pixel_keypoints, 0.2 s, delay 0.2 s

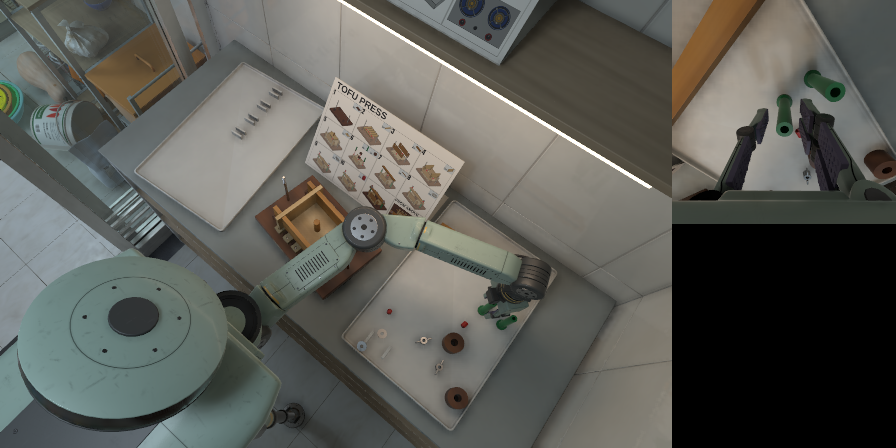R 406 209 1143, 0 39 92, 15 91 -38, 40. Base. Camera 1212, 1 -39 -92

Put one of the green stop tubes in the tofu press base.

R670603503652611497655627508 B500500500
